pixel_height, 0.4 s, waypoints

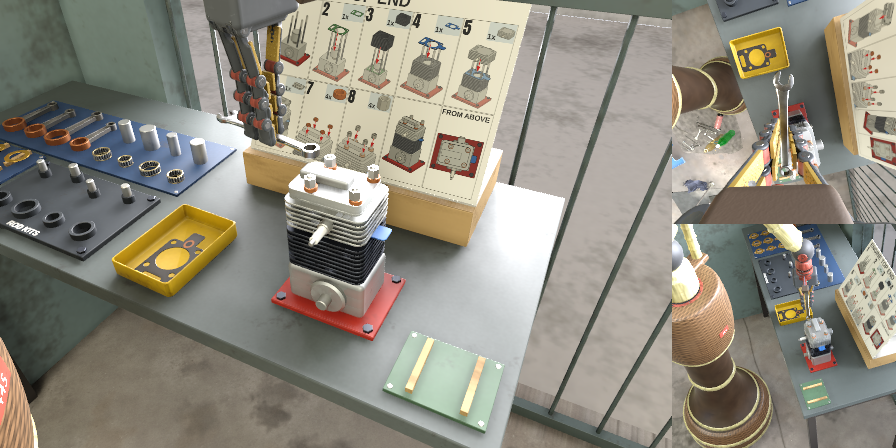R -87 281 553, 1 100 0, 64 0 76, 12. Camera 542, -1 62 78, 100 1 0

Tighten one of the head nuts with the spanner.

R259133249500481501488
